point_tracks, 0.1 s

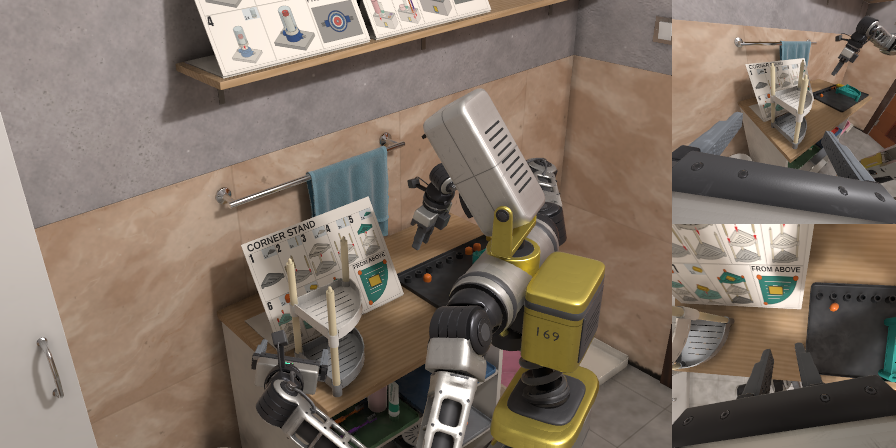R 221 45 1871, -21 75 63, 61 -40 68, 31. L -82 250 1407, 7 -24 97, 99 15 -3, 110. Base. Camera 1171, -6 -88 -47
0: (433.4, 205.2, 1.796)
1: (414.7, 244.5, 1.854)
2: (425.0, 236.3, 1.889)
10: (284.8, 378.2, 1.291)
11: (325.9, 355.5, 1.405)
12: (260.5, 345.2, 1.409)
base: (0.000, 0.000, 0.000)

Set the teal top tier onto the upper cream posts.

0: (448.7, 206.0, 1.824)
1: (429.7, 244.3, 1.884)
2: (440.3, 236.5, 1.918)
10: (284.9, 378.1, 1.291)
11: (325.9, 355.5, 1.405)
12: (260.5, 345.2, 1.409)
